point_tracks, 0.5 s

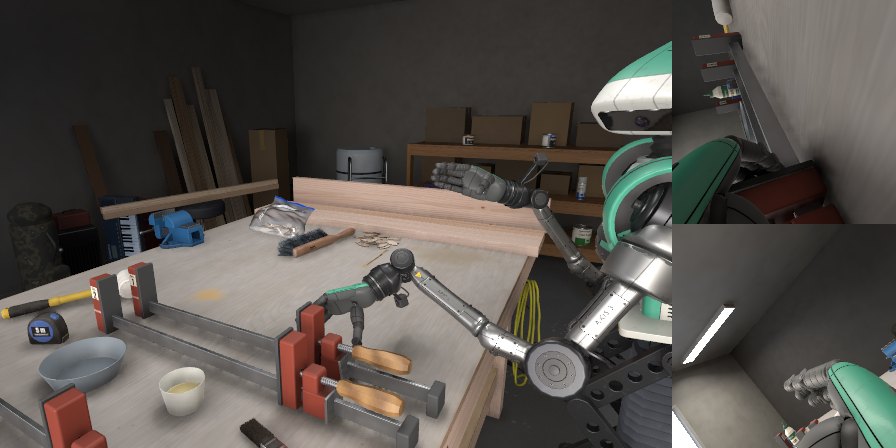R 283 -103 1007, -73 14 -67, -63 -52 58, 96, tips 15 -12 123, 21 106 124, 4 106 125, -13 107 122, -28 104 102. L -14 237 858, -34 76 -56, 89 6 -46, 92, tips 19 11 123, 19 -96 125, 2 -97 125, -13 -97 122, -28 -107 100. Camera 510, -2 -96 -27
0: (483.7, 175.0, 1.087)
1: (478.1, 190.2, 0.974)
2: (438.4, 167.0, 1.041)
3: (0.015, -0.012, 0.123)
4: (0.021, 0.106, 0.124)
5: (0.004, 0.106, 0.125)
6: (-0.013, 0.107, 0.122)
7: (-0.028, 0.104, 0.102)
10: (347.6, 292.2, 0.925)
11: (353.6, 349.2, 0.832)
12: (303.4, 338.4, 0.884)
13: (0.019, 0.011, 0.123)
14: (0.019, -0.096, 0.125)
15: (0.002, -0.097, 0.125)
16: (-0.013, -0.097, 0.122)
17: (-0.028, -0.107, 0.100)

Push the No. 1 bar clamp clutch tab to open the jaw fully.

0: (483.4, 175.0, 1.087)
1: (477.7, 190.3, 0.973)
2: (438.0, 167.1, 1.040)
10: (370.5, 300.3, 0.899)
11: (376.9, 359.2, 0.809)
12: (330.5, 350.2, 0.854)
13: (0.009, -0.022, 0.124)
14: (0.021, -0.070, 0.125)
15: (0.005, -0.084, 0.125)
16: (-0.012, -0.091, 0.123)
17: (-0.028, -0.105, 0.101)
